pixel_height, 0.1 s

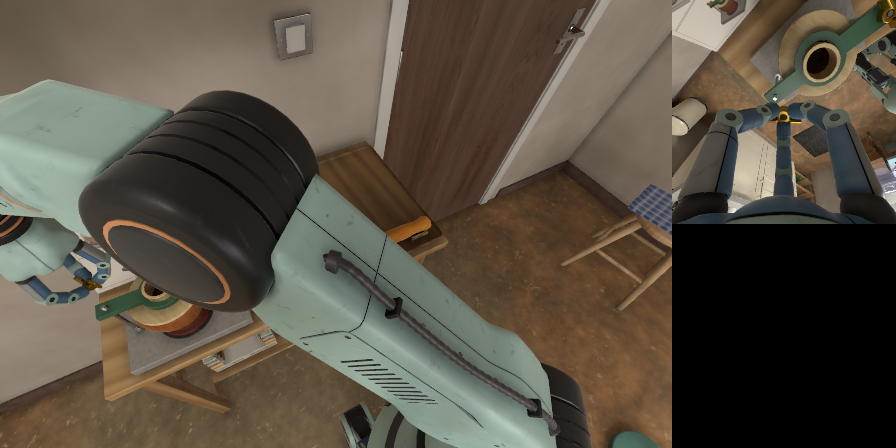R -396 462 217, 1 100 0, 74 -1 -67, 13, tips 0 -14 146, 11 7 145, -14 8 146. Base. Camera 706, 0 82 58, 100 0 0

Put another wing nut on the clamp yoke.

R082293220500488501487t500508496i491496496m513491493 B500500500
